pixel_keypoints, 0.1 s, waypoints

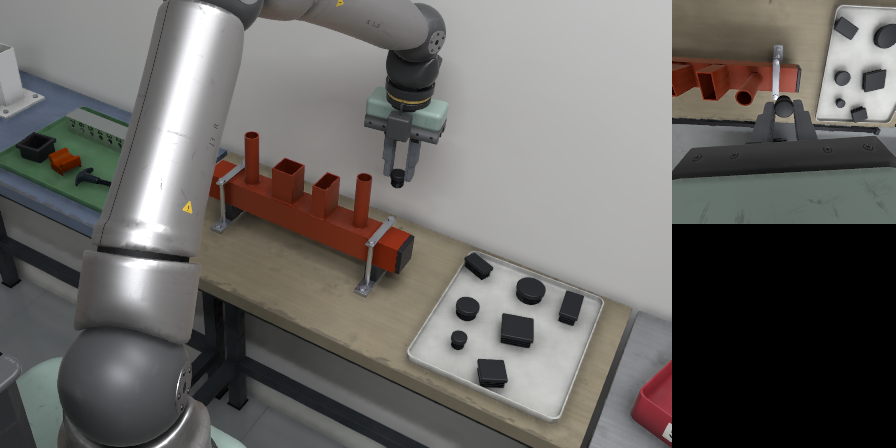R 97 -83 1160, -5 78 63, 93 27 -25, 22. Base. Camera 882, 6 -78 -63

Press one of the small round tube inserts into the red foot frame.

R557302506538402503558409506 B500500500
